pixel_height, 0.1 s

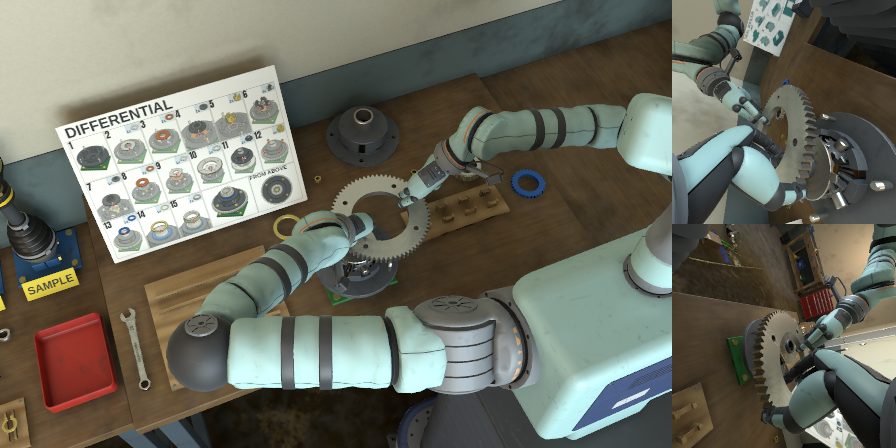R 127 1033 692, -23 93 30, -79 0 -61, 19, tips 13 16 104, 13 59 105, 5 37 53. L 12 1037 608, -21 93 31, -80 2 -60, 20, tips 13 -16 104, 13 -59 105, 6 -37 53. Base. Camera 1180, -1 85 52, 100 1 0

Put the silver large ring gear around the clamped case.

R400204149500500501485t506545478i507459477m500500500 L339244145500499500485t507455477i507540478m500500500 B500500500
